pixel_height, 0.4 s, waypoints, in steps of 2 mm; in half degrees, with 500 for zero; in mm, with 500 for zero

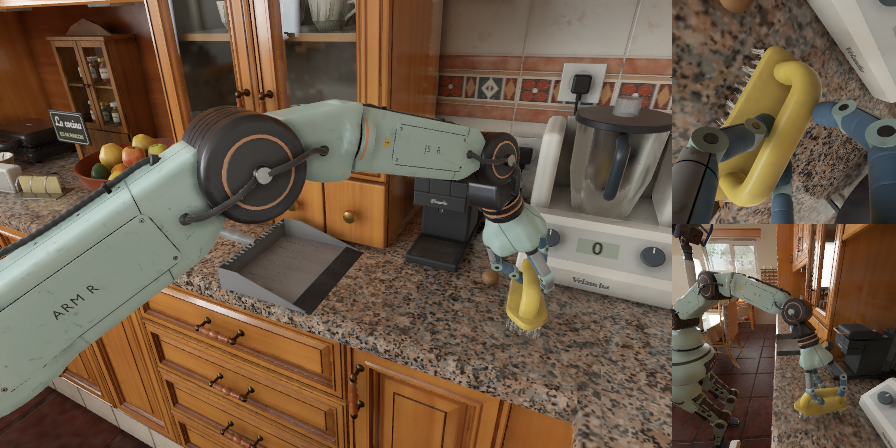R 316 421 600, 47 87 11, 85 -42 -33, 39, tips 0 -16 149, 31 16 147, -28 14 146. Camera 1418, -2 46 89, 100 4 0

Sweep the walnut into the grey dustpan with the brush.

R531262499498486488485t500506498i500496500m500496499
